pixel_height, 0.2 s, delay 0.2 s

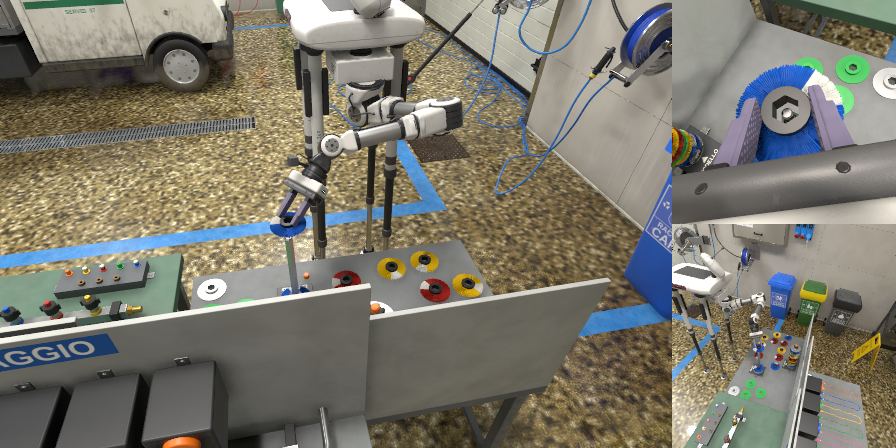R -143 712 870, -52 62 -58, -74 0 67, 42. Base. Camera 1079, -1 65 76, 100 2 0

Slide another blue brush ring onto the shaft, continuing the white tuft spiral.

R287223348499499500490 B500500500
